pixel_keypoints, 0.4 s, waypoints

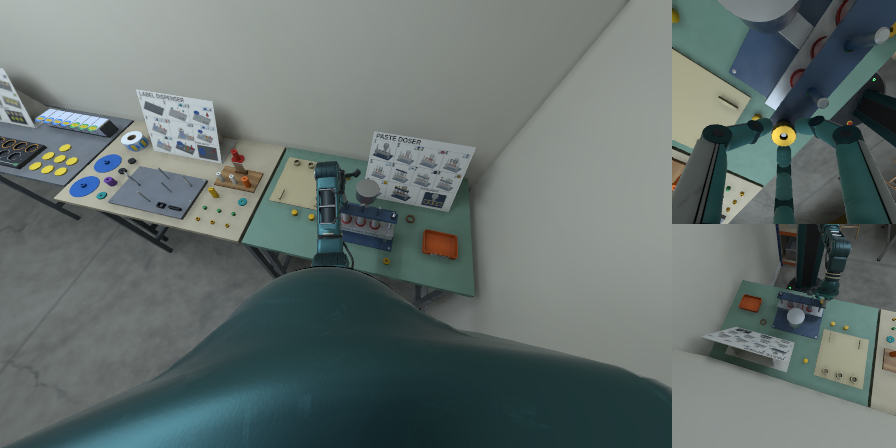R -12 -86 853, 0 49 87, -15 86 -49, 32, tips 0 -25 152, 21 12 152, -21 12 152. Base. Camera 902, 0 -49 -87

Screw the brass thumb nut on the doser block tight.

R495434500497459496495471503t500504500i496498500m504498501 B500500500
